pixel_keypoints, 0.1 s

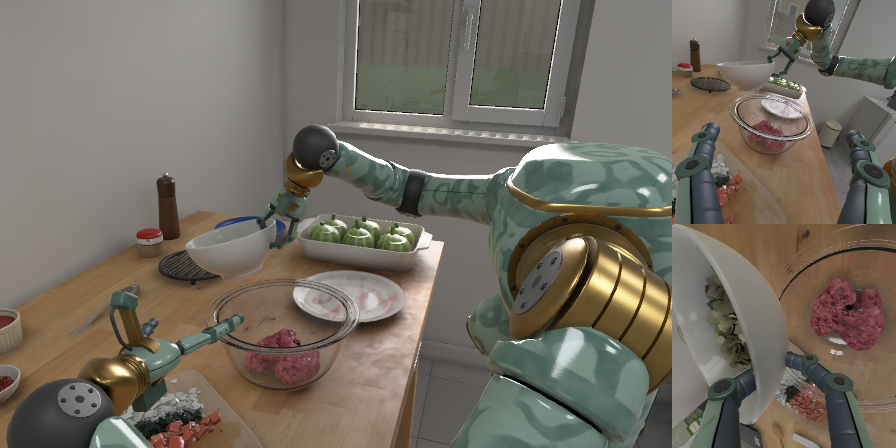R -104 30 797, -43 81 39, 86 50 -8, 0, tips 0 -6 95, 0 4 95. L -147 101 514, 25 -24 94, 95 -9 -28, 83, tips 0 50 96, 0 -49 97. Camera 500, 3 -94 -33

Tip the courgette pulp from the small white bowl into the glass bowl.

R484432444452531455463540451t500532466i500465444 L278742500401643500314648500
